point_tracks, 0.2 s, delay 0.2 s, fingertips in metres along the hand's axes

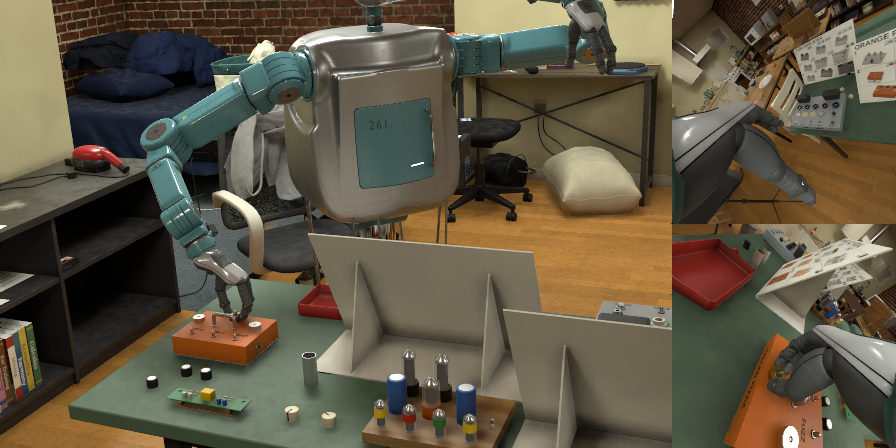R -209 183 1894, 6 95 31, 83 13 -54, 18, tips 17 30 124, 23 64 125, 6 63 124. L 533 -337 1952, 6 95 31, -41 -26 88, 96, tips 15 12 123, 21 -106 124, 4 -106 125. Base. Camera 807, -6 -95 -31
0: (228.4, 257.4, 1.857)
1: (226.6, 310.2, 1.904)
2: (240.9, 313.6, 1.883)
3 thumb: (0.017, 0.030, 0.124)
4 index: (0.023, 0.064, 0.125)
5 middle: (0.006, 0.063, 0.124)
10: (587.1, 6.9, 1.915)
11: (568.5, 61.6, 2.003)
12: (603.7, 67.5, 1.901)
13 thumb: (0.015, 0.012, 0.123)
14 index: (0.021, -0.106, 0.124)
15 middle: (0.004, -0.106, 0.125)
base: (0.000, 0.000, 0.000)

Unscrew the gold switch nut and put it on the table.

0: (228.4, 258.6, 1.858)
1: (228.1, 313.9, 1.893)
2: (239.5, 312.3, 1.897)
3 thumb: (0.016, 0.045, 0.120)
4 index: (0.023, 0.056, 0.123)
5 middle: (0.005, 0.057, 0.122)
10: (587.0, 7.0, 1.915)
11: (568.3, 61.7, 2.003)
12: (603.5, 67.7, 1.901)
